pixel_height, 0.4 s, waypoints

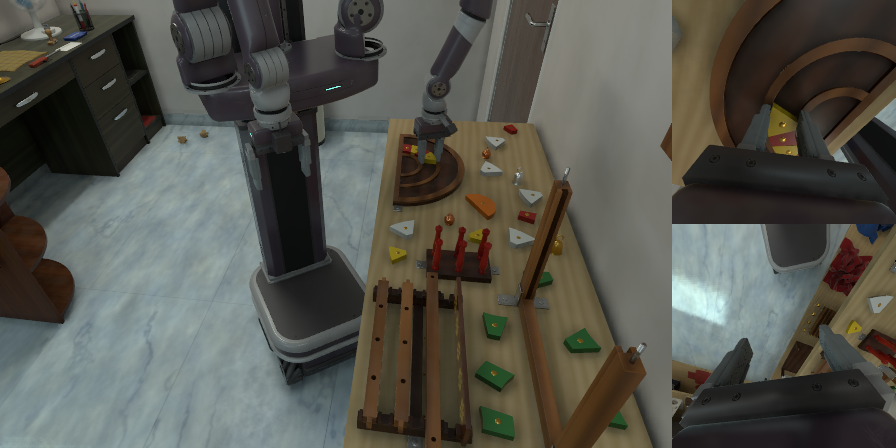R -134 512 766, 0 100 0, 91 0 41, 94. L 244 710 1129, 0 100 -1, -98 -1 -18, 38. Base. Camera 745, -3 65 76, 100 4 0

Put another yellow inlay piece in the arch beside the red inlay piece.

R281174232500500500500 L428157031500498500495 B500500500
